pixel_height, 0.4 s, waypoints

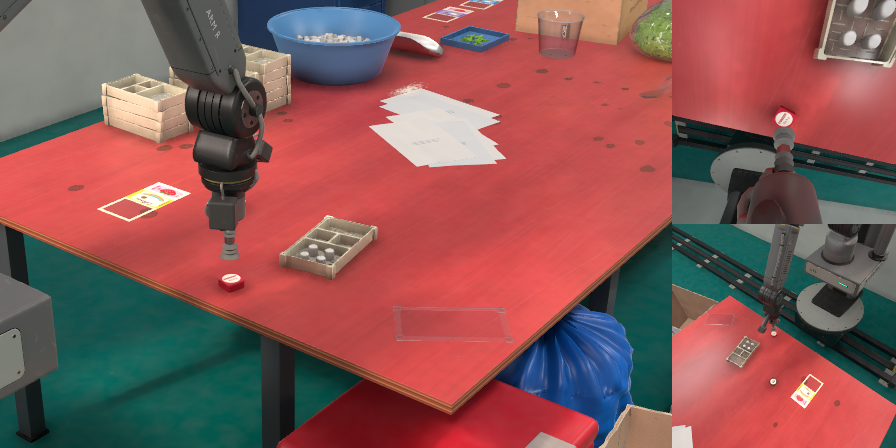R -120 635 1225, 0 100 0, 99 0 -13, 40. Base. Camera 680, 1 43 90, 100 -2 0

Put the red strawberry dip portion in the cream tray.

R230275016500500500500 B500500500
